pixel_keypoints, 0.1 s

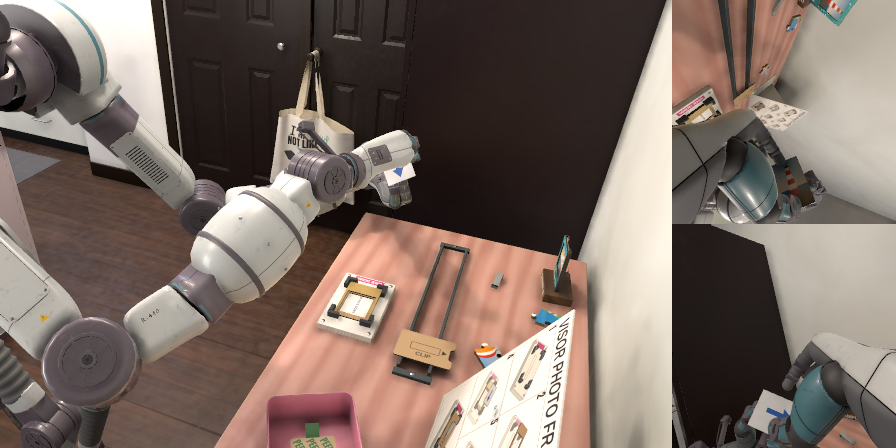R 118 -136 1136, 22 3 98, 92 -35 -20, 27, tips 21 25 153, 22 91 155, 9 54 93. L 132 -118 1194, -5 -35 -94, -26 -90 35, 31, tips 22 -23 153, 22 -93 154, 9 -55 81. Base. Camera 776, 4 -84 -54

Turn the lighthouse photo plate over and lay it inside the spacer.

R549387504544408504569393503t500500500i500500500m500500500 L558450500558407498563427502t499497499i500503500m500500500 B500500500
